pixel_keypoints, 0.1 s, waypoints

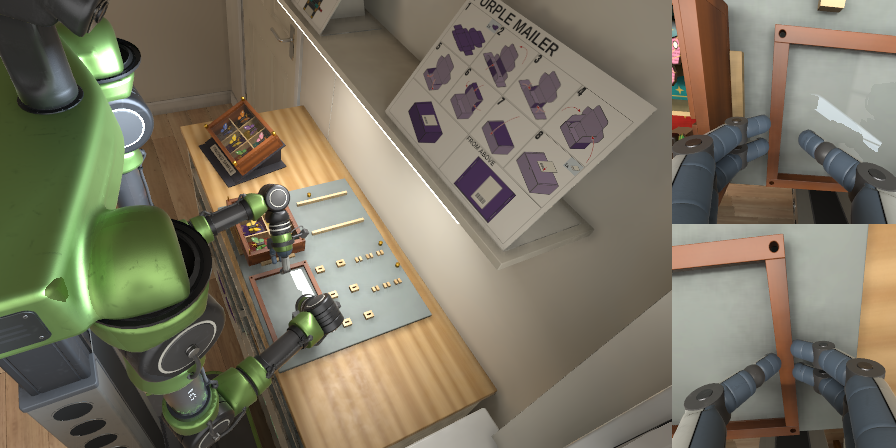R -82 306 1260, -11 65 75, 41 72 -57, 8, tips 0 -11 145, 12 14 146, -12 14 146. L -168 123 1364, -12 65 75, 40 72 -56, 25, tips 0 22 145, 12 -20 146, -12 -20 146. Base. Camera 1982, 11 -65 -75

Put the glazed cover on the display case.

R475633496470661495473670498t500519490i500484493m500483493 L445526507446573505440553508t500500500i500500501m500500500 B500500500
